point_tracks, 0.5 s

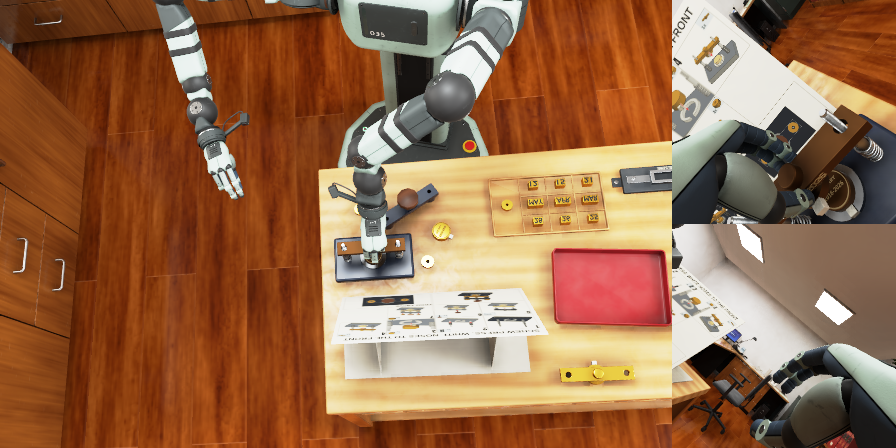R -222 -77 1584, 39 84 38, 6 39 -92, 38, tips 12 14 104, 20 65 105, 5 65 105, -8 34 56. L 81 52 1596, 11 31 94, -3 -95 32, 24, tips 13 -20 104, 21 -56 106, 5 -56 105, -8 -34 48. Base. Camera 1637, -11 -32 -94
0: (213.1, 142.3, 1.539)
1: (238.2, 184.6, 1.611)
2: (236.3, 193.4, 1.557)
3: (0.012, 0.014, 0.104)
4: (0.020, 0.065, 0.105)
5: (0.005, 0.065, 0.105)
6: (-0.008, 0.034, 0.056)
10: (366.7, 229.8, 1.483)
11: (370.0, 236.6, 1.603)
12: (370.9, 255.0, 1.589)
13: (0.013, -0.020, 0.104)
14: (0.021, -0.056, 0.106)
15: (0.005, -0.056, 0.105)
16: (-0.008, -0.034, 0.048)
base: (0.000, 0.000, 0.000)

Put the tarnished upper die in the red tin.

0: (212.9, 142.1, 1.539)
1: (238.0, 184.4, 1.611)
2: (236.2, 193.2, 1.558)
4: (0.020, 0.064, 0.105)
10: (370.7, 220.1, 1.423)
11: (374.6, 231.2, 1.540)
12: (374.1, 243.9, 1.531)
13: (0.016, -0.048, 0.094)
14: (0.018, -0.040, 0.100)
15: (0.004, -0.042, 0.100)
16: (-0.008, -0.035, 0.047)
